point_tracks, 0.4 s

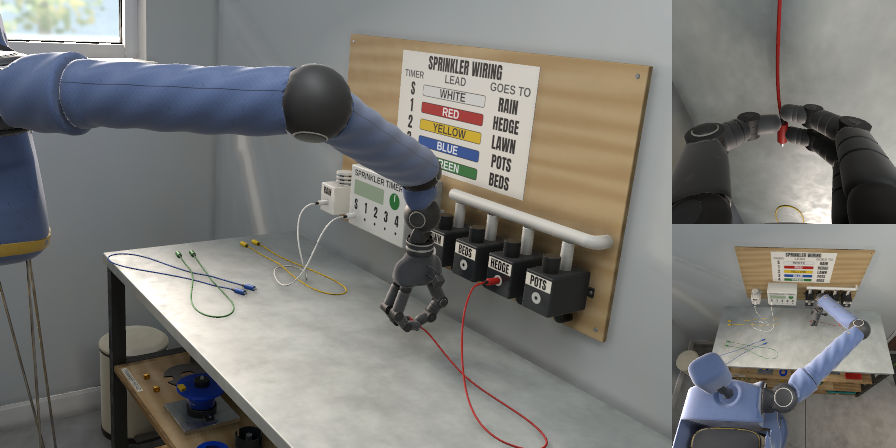R 172 223 1675, -3 92 38, -90 14 -41, 1, tips 0 -15 159, 15 5 160, -15 13 160. Base. Camera 1583, 6 -96 -27
0: (416.5, 275.3, 1.630)
1: (416.9, 323.3, 1.680)
2: (408.5, 325.1, 1.671)
3: (0.000, -0.015, 0.159)
4: (0.015, 0.005, 0.160)
5: (-0.015, 0.013, 0.160)
base: (0.000, 0.000, 0.000)

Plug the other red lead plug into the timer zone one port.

0: (414.0, 267.6, 1.622)
1: (414.1, 316.1, 1.671)
2: (406.3, 317.8, 1.663)
3: (0.000, -0.002, 0.151)
4: (0.015, -0.005, 0.154)
5: (-0.015, 0.002, 0.155)
